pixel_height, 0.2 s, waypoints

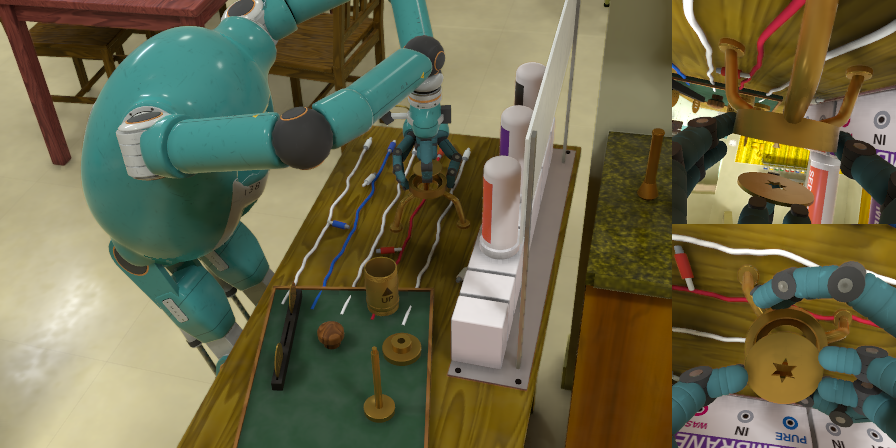R 92 933 1326, 1 100 0, 8 0 100, 46, tips 0 -33 131, 12 30 131, -12 30 130. L 92 962 1331, -5 45 -89, 99 14 1, 71, tips 0 43 147, 12 -40 149, -12 -51 147. Base. Camera 1046, -5 62 78, 100 9 0

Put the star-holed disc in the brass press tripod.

R426169109500500500485t500504499i500496499m500498500 L427178084500499501485t500483498i500523496m500500500 B500500500
